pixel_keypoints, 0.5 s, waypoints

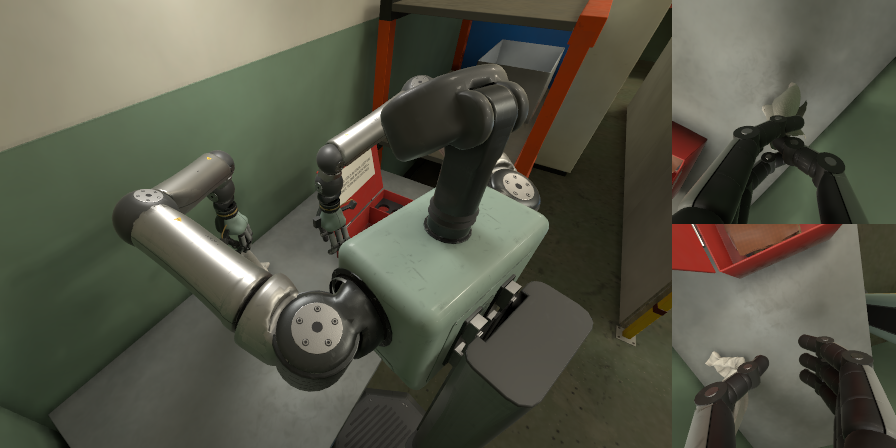R -16 58 1002, 1 73 69, 63 53 -57, 34, tips 0 -27 145, 23 25 147, 0 25 146, -23 25 146. L -306 75 994, 1 72 69, -100 -3 5, 0, tips 0 -4 140, 23 12 140, 0 -15 150, -23 4 141. Base. Camera 1016, -1 -73 -69

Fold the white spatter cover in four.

R493484500488518502500534497t500499501i500500499m500500500r500501500 L396466446402511452408513449t500486491i500501500m500527489r500499500 B500500500
